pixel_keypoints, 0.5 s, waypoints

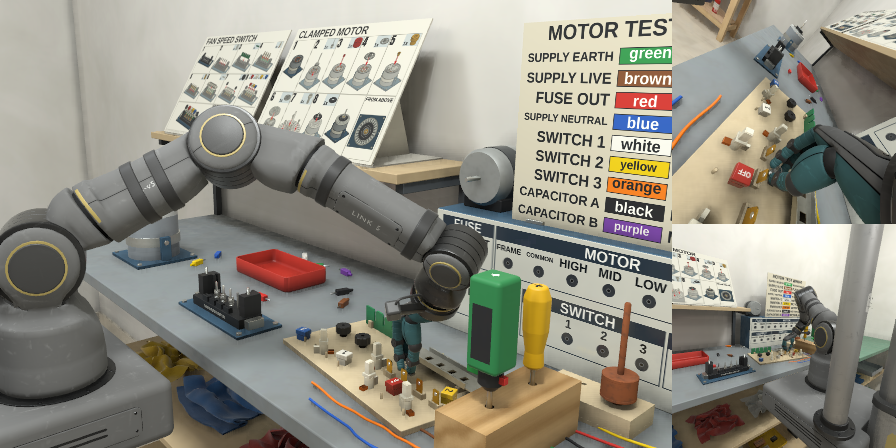R 103 200 919, 0 97 23, -27 -23 94, 3, tips 13 31 105, 21 47 106, 5 47 105. Base. Camera 442, 0 -97 -23

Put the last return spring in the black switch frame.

R522503546524623548521615543t500505499i499498499m500498499 B500500500
